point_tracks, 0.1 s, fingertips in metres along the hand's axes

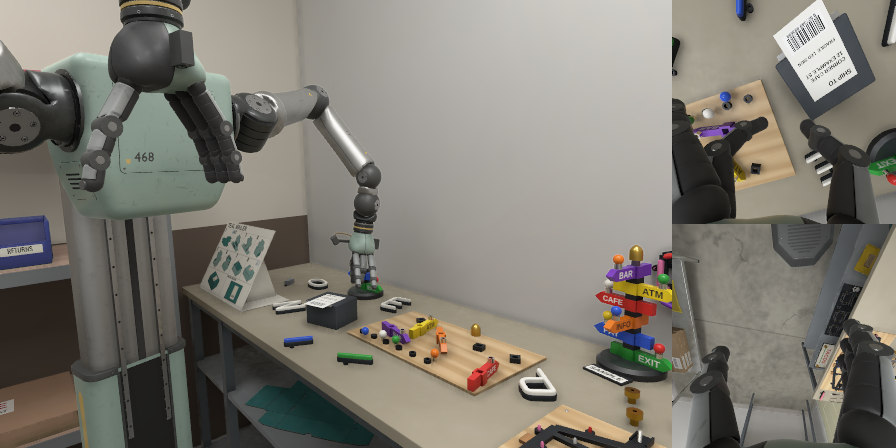R -181 -56 468, 4 99 13, 63 -13 77, 126, tips 0 -75 145, 23 74 147, 0 74 147, -23 74 147. L 61 169 1316, -13 99 9, -21 -12 97, 37, tips 0 28 145, 23 -103 129, 0 -26 146, -23 -103 129. Base. Camera 485, -4 -99 -13
0: (154.8, 53.4, 0.452)
1: (93.2, 173.5, 0.412)
2: (221.8, 168.6, 0.524)
3 thumb: (0.000, -0.075, 0.145)
4 index: (0.023, 0.074, 0.147)
5 middle: (0.000, 0.074, 0.147)
6 ring: (-0.023, 0.074, 0.147)
10: (360.6, 240.1, 1.305)
11: (352.9, 277.2, 1.344)
12: (357.8, 281.8, 1.289)
13 thumb: (0.000, 0.028, 0.145)
14 index: (0.023, -0.103, 0.129)
15 middle: (0.000, -0.026, 0.146)
16 ring: (-0.023, -0.103, 0.129)
base: (0.000, 0.000, 0.000)

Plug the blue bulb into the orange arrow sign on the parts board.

0: (154.5, 53.4, 0.452)
1: (93.1, 173.7, 0.412)
2: (221.7, 168.5, 0.524)
10: (371.1, 254.2, 1.255)
11: (357.0, 291.1, 1.292)
12: (360.6, 296.6, 1.237)
